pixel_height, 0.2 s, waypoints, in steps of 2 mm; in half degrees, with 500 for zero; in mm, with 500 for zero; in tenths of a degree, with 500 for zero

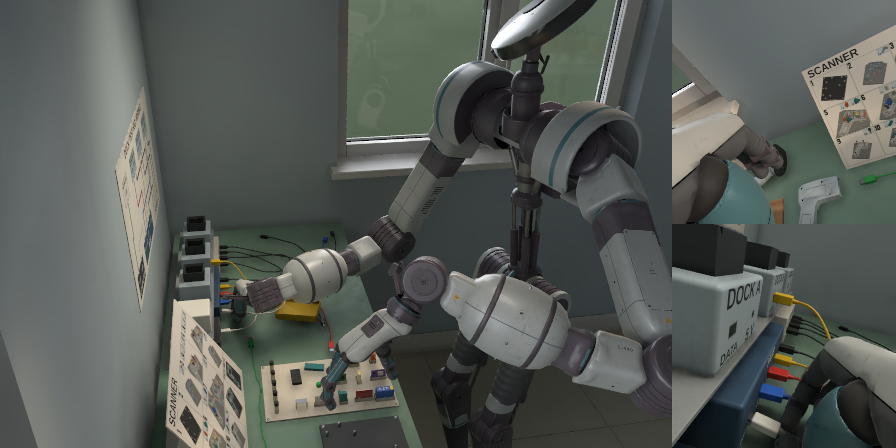R -304 1178 1554, -38 91 16, -9 -21 97, 0, tips 24 45 134, 27 69 137, 9 54 93. L 54 859 911, 0 100 0, 89 0 46, 119, tips 21 14 152, 30 -130 154, 6 -130 154. Base. Camera 1911, 0 49 87, 100 -1 0

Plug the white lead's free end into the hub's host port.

R233312367t501505497i502495496m500500499 L360383526t500500500m500500500 B500500500
